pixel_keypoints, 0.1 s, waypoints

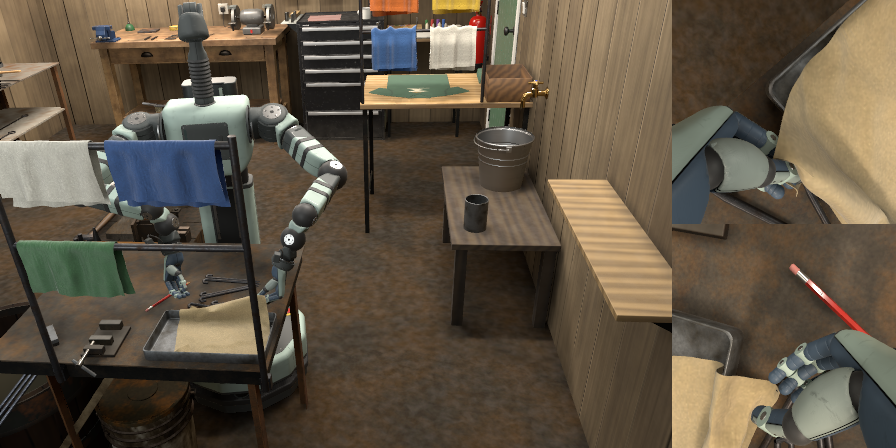R -441 194 1672, 59 69 -41, -44 70 56, 22, tips 13 22 104, 18 56 105, 3 57 105, -11 57 102. L -223 211 1626, -87 49 3, -48 -84 -24, 0, tips 12 -39 105, 19 -44 106, 3 -38 104, -11 -38 102. Base. Camera 1724, -4 -88 -47

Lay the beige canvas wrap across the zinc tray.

R324545507348580509342597510t500497500i500504500m500503500r500503500 L457580500418607500421615500t505467483i496523489m501508495r500500500 B500501500
